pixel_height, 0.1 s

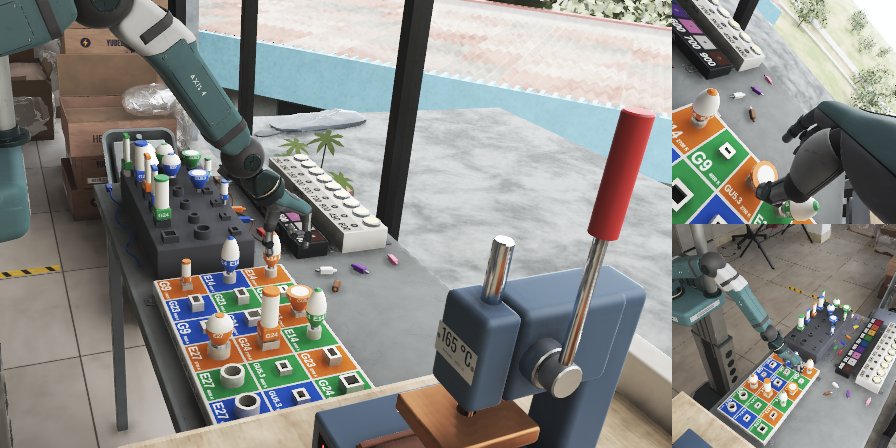R -36 612 1185, 0 100 1, 83 -1 56, 43, tips 15 7 124, 15 86 125, 7 44 74. Base. Camera 787, 4 42 90, 100 -10 0

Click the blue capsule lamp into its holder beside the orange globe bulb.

R287245175500500500499t500500500i500500500m500500500 B469500500
